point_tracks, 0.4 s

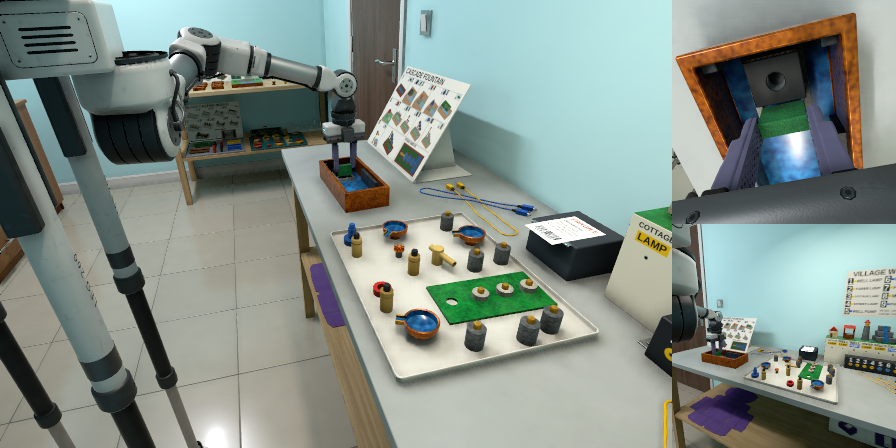R 25 -175 1152, 3 88 48, 96 -17 24, 39. Base. Camera 1262, -4 -88 -48
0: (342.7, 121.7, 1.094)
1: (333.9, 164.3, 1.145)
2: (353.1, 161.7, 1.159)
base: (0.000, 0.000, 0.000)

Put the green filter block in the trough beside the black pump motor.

0: (343.0, 126.4, 1.100)
1: (336.2, 168.3, 1.152)
2: (351.4, 166.1, 1.164)
